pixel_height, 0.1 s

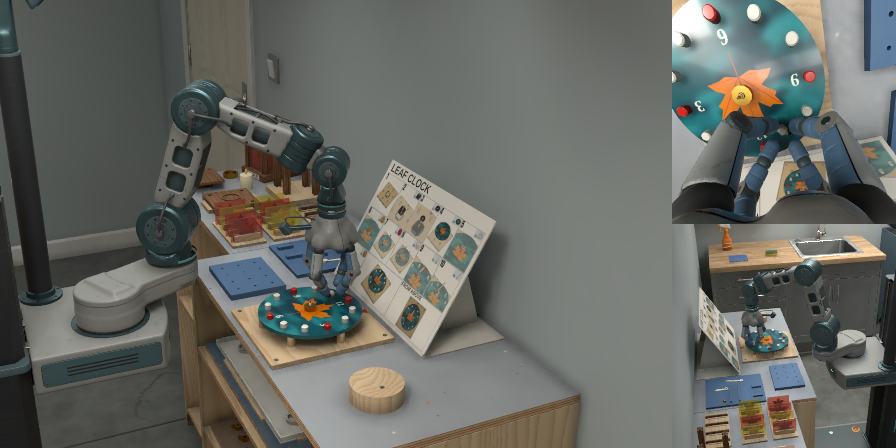R -9 810 1662, 0 100 0, 58 0 82, 26, tips 0 -23 158, 22 0 158, 0 22 158, -22 0 158. Base. Camera 871, 0 38 93, 100 0 0

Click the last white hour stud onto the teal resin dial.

R331287052500500500501t500500500i500500500m500500500r500500500 B500500500
